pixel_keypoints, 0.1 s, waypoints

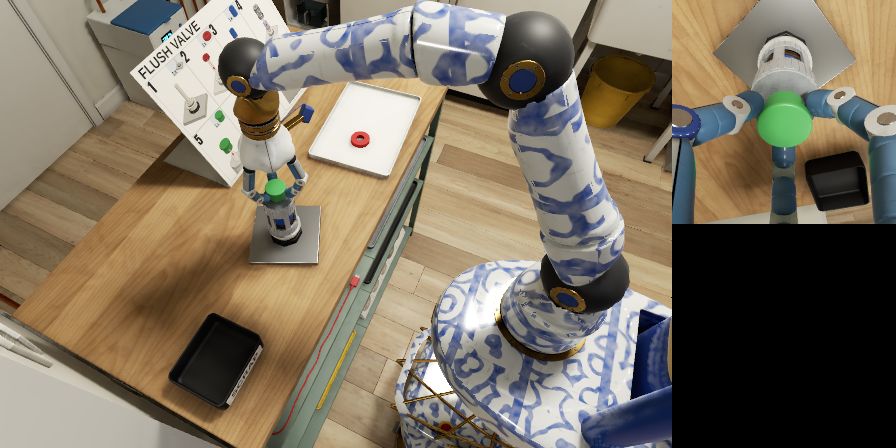R -108 -64 760, 2 54 84, 28 80 -52, 33, tips 0 -24 147, 22 12 147, -21 12 147. Base. Camera 761, -3 -54 -84

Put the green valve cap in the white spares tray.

R428374499437433494441456505t500509497i491495496m511494495 B500500500
